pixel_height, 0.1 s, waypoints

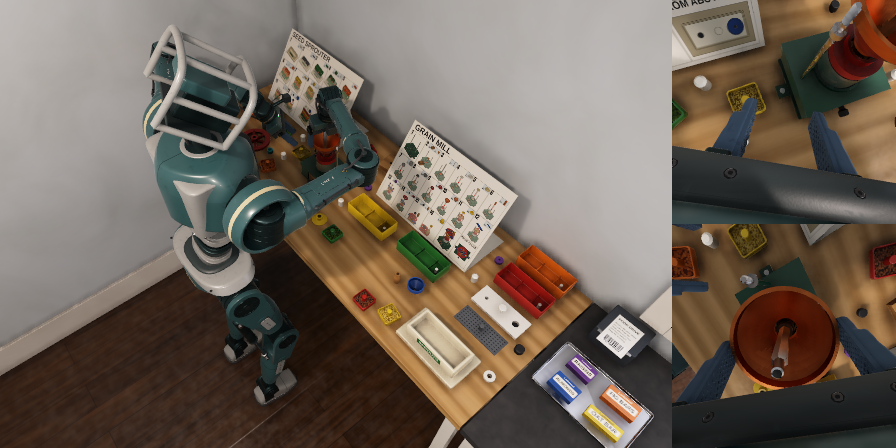R -38 1177 1260, -8 98 18, 92 0 40, 99. L -154 1225 1323, 56 82 9, 15 0 -99, 53. Base. Camera 1371, 0 79 61, 100 0 0

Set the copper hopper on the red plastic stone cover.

R325138193500500500490 L292136146 B500500500
